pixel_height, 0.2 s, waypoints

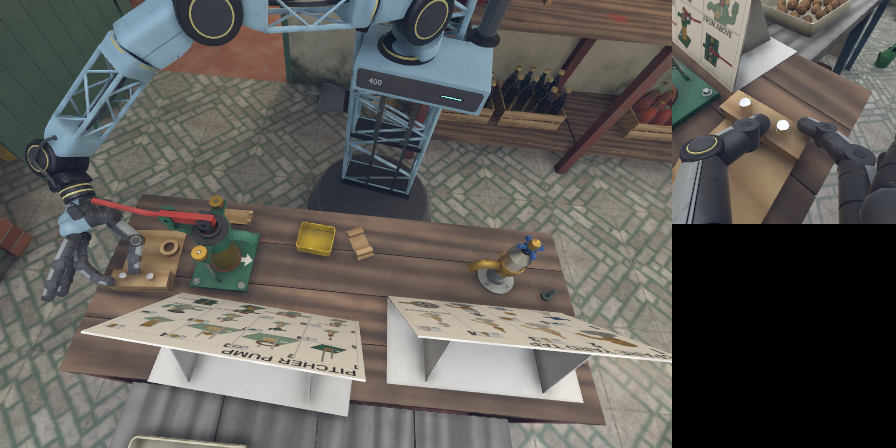R -456 722 292, 44 53 -73, -85 -1 -52, 30, tips 0 -28 176, 30 125 157, 0 26 178, -30 124 157. Base. Camera 780, 4 86 51, 100 -5 0

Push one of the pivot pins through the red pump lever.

R120271055500500500499t500500500m500500500r500500500 B500500500
